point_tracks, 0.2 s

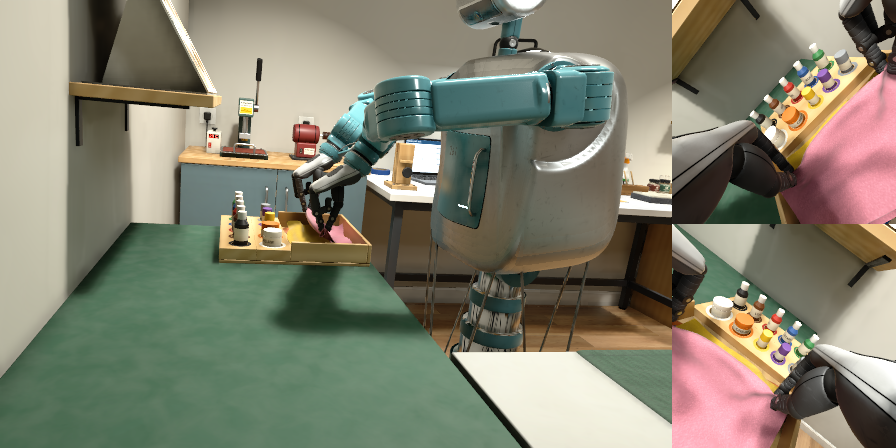R -72 -45 1297, -2 99 11, -98 0 -22, 0, tips 15 41 125, 16 54 126, 6 45 63. L -24 3 1117, -5 98 17, 98 2 22, 0, tips 14 -40 124, 16 -54 126, 6 -45 62. Base. Camera 1131, 9 -97 -22
0: (307.3, 157.9, 1.284)
1: (310.5, 205.4, 1.299)
2: (302.7, 205.4, 1.295)
3: (0.015, 0.041, 0.125)
4: (0.016, 0.054, 0.126)
5: (0.006, 0.045, 0.063)
10: (326.8, 169.5, 1.096)
11: (328.5, 224.4, 1.119)
12: (319.5, 224.3, 1.114)
13: (0.014, -0.040, 0.124)
14: (0.016, -0.054, 0.126)
15: (0.006, -0.045, 0.062)
base: (0.000, 0.000, 0.000)

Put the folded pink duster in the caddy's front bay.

0: (305.3, 160.1, 1.284)
1: (306.5, 207.7, 1.298)
2: (298.6, 207.3, 1.293)
3: (0.017, 0.062, 0.116)
4: (0.021, 0.030, 0.116)
10: (324.6, 172.0, 1.096)
11: (324.2, 227.0, 1.117)
12: (315.3, 226.5, 1.113)
13: (0.017, -0.060, 0.116)
14: (0.021, -0.031, 0.117)
